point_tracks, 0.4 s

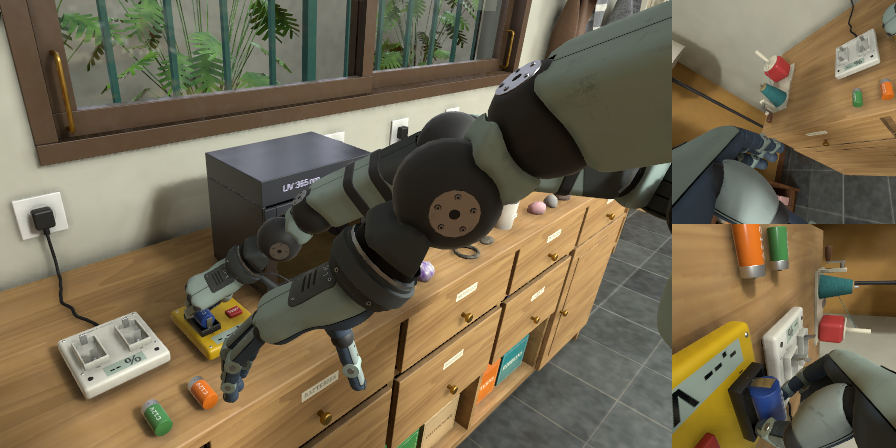R -230 147 800, -44 49 75, -75 27 -61, 10, tips 12 24 104, 13 55 105, 5 38 53, -9 36 47. L -32 127 393, -4 89 45, 100 5 -2, 81, tips 13 10 103, 18 -89 104, 3 -89 105, -11 -90 102. Camera 1405, 4 -89 -45
0: (217.1, 281.2, 0.709)
1: (207.6, 305.9, 0.809)
2: (191.4, 312.6, 0.791)
3: (0.012, 0.024, 0.104)
4: (0.013, 0.055, 0.105)
5: (0.005, 0.038, 0.053)
6: (-0.009, 0.036, 0.047)
10: (297.6, 250.3, 0.340)
11: (357.3, 378.6, 0.392)
12: (237.5, 371.1, 0.394)
13: (0.013, 0.010, 0.103)
14: (0.018, -0.089, 0.104)
15: (0.003, -0.089, 0.105)
16: (-0.011, -0.090, 0.102)

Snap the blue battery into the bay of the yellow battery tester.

0: (217.9, 282.7, 0.712)
1: (206.0, 310.3, 0.807)
2: (195.2, 314.8, 0.795)
3: (0.016, 0.052, 0.092)
4: (0.018, 0.025, 0.091)
10: (297.9, 250.5, 0.339)
11: (357.5, 378.9, 0.392)
12: (237.6, 371.3, 0.394)
